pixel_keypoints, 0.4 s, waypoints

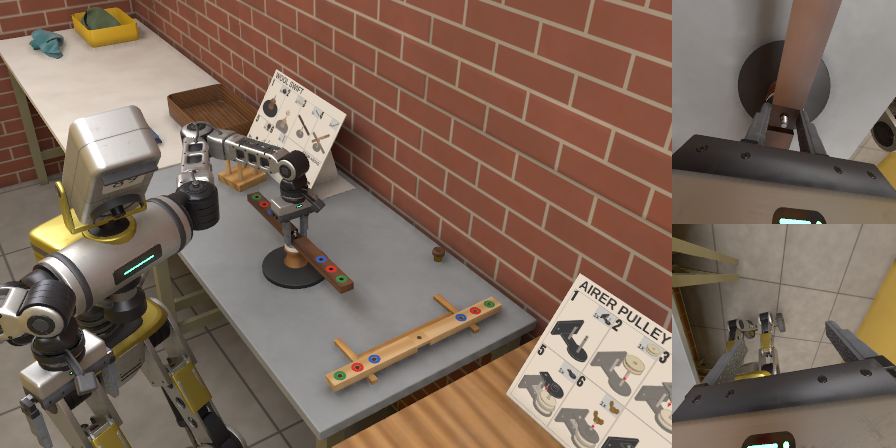R -387 286 1015, -1 83 56, -58 45 -68, 110. L -104 33 1727, -1 83 56, -84 30 -46, 36. Base. Camera 1093, 1 -83 -56

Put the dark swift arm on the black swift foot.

R228695500 L458461501456522506462518497 B500500500
